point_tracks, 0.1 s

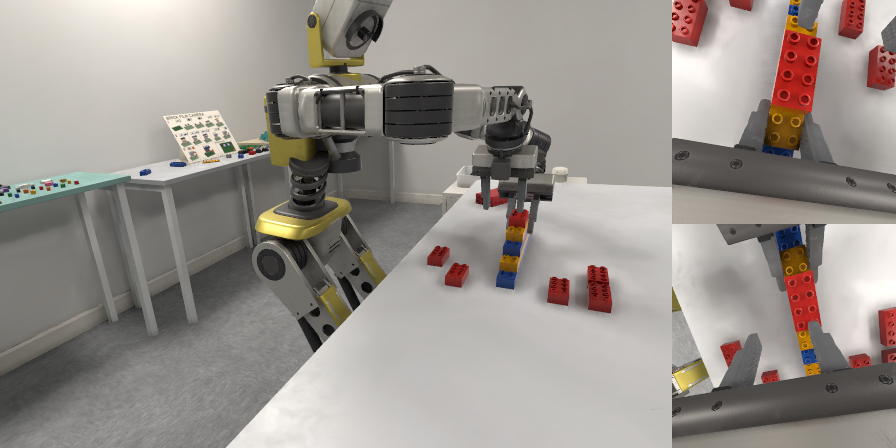R 344 -41 841, 19 84 51, 86 10 -49, 54. L 406 5 902, -25 93 -25, -86 -10 49, 31. Base. Camera 373, -7 -95 -31
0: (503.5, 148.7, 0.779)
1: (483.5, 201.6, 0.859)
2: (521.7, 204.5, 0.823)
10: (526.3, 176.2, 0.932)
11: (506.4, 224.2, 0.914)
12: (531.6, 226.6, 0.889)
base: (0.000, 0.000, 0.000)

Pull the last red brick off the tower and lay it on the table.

0: (517.9, 150.2, 0.784)
1: (497.0, 202.5, 0.864)
2: (535.5, 205.3, 0.828)
10: (526.3, 176.2, 0.932)
11: (514.1, 224.9, 0.906)
12: (523.9, 225.9, 0.897)
